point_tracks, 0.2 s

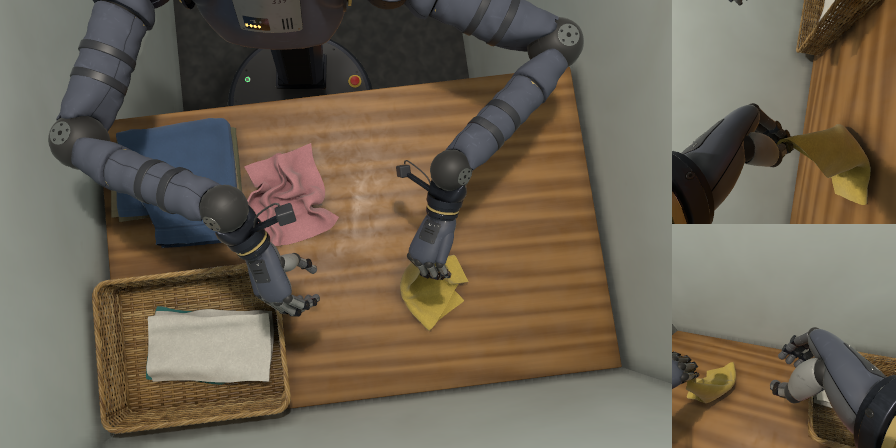R -45 107 871, 57 15 81, 2 98 -20, 36, tips 15 21 125, 21 72 125, 4 73 126, -13 73 122, -28 74 109. L 195 88 991, 33 58 74, 61 -73 30, 0, tips 18 -45 123, 22 -55 127, 5 -44 124, -13 -47 122, -28 -49 109. Base. Camera 1169, 0 -10 -100
0: (263.6, 278.6, 0.774)
1: (309.8, 267.1, 0.877)
2: (310.1, 298.6, 0.865)
3: (0.015, 0.021, 0.125)
4: (0.021, 0.072, 0.125)
5: (0.004, 0.073, 0.126)
6: (-0.013, 0.073, 0.122)
7: (-0.028, 0.074, 0.109)
10: (418.6, 233.1, 0.901)
11: (433.3, 262.6, 0.994)
12: (427.9, 270.0, 0.988)
13: (0.018, -0.045, 0.123)
14: (0.022, -0.055, 0.127)
15: (0.005, -0.044, 0.124)
16: (-0.013, -0.047, 0.122)
17: (-0.028, -0.049, 0.109)
base: (0.000, 0.000, 0.000)

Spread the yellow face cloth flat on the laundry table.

0: (263.6, 278.6, 0.774)
1: (309.8, 267.1, 0.877)
2: (310.0, 298.6, 0.865)
5: (0.004, 0.073, 0.125)
6: (-0.013, 0.072, 0.121)
10: (407.1, 227.4, 0.919)
11: (423.0, 256.5, 1.012)
12: (417.6, 263.8, 1.006)
13: (0.022, -0.082, 0.098)
14: (0.019, -0.025, 0.112)
15: (0.005, -0.035, 0.118)
base: (0.000, 0.000, 0.001)
